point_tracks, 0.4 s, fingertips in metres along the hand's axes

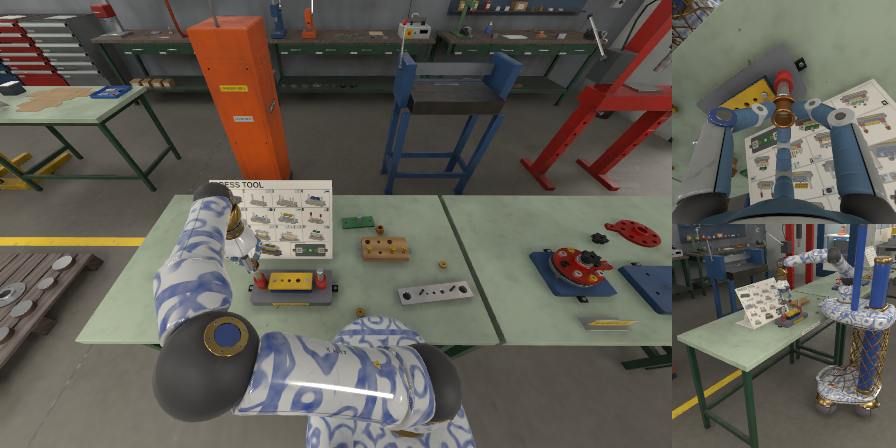R -251 113 656, 1 65 76, -48 -67 57, 21, tips 0 -19 145, 16 9 145, -16 9 145. Base. Head 0 50. Camera 1603, 0 -65 -76
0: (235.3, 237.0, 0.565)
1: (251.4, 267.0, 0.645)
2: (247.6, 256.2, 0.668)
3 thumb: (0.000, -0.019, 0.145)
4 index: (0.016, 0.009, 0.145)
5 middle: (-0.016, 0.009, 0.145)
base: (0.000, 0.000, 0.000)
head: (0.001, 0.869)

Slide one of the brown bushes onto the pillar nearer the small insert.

0: (236.1, 238.0, 0.568)
1: (251.1, 265.7, 0.653)
2: (248.7, 258.9, 0.667)
3 thumb: (0.000, 0.001, 0.134)
4 index: (-0.007, -0.004, 0.129)
5 middle: (0.006, -0.008, 0.129)
head: (-0.001, 0.869)
